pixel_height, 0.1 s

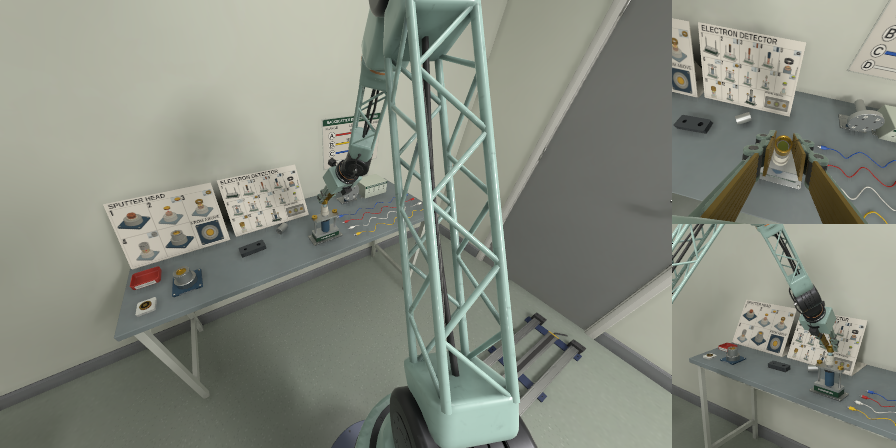R -52 535 908, -38 75 54, 82 0 58, 31. Base. Camera 776, 0 61 80, 100 0 0

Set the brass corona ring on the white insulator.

R324197236500500500469
